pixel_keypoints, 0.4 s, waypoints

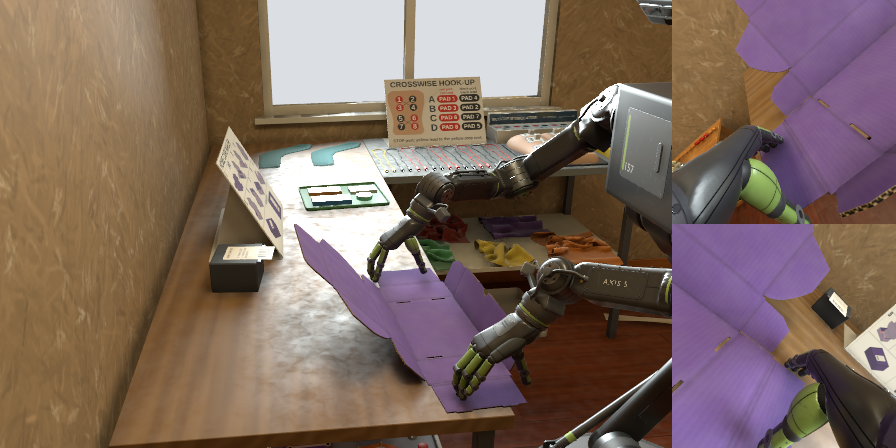R 151 118 1565, 9 92 37, -98 14 -12, 96, tips 15 -13 123, 21 106 124, 4 109 125, -13 107 122, -28 104 102. L 273 276 1140, 5 93 36, 99 -8 6, 96, tips 15 13 123, 21 -106 124, 4 -108 125, -12 -107 122, -28 -103 103. Base. Camera 1447, -2 -93 -36

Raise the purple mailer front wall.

R570503502596566500549577504t500501500i500500500m500496501r500500499l501500500 L657648501686733501624743502t499499500i500500501m500500501r500501500l500498499 B500500500
